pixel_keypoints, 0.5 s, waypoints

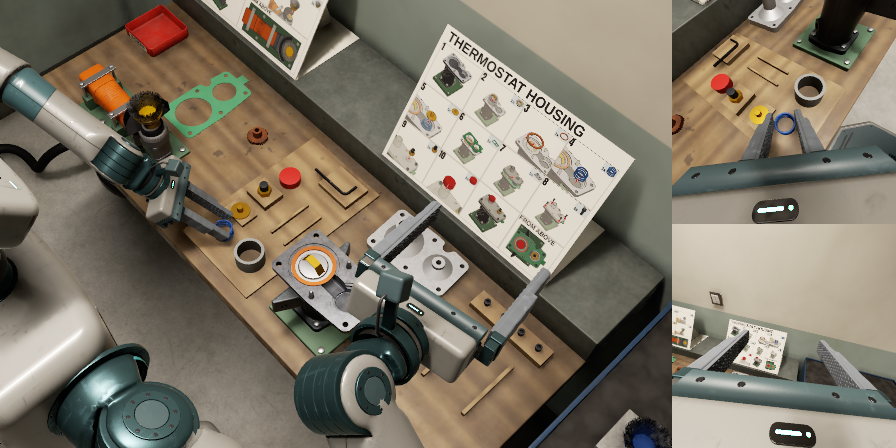R 160 26 874, 59 -48 65, 79 52 -33, 128. L -225 1 1601, 64 44 63, -6 84 -53, 38. Base. Camera 2234, 0 -54 -84

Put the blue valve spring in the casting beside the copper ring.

R588623500 L351441469396500472399468469 B500500500
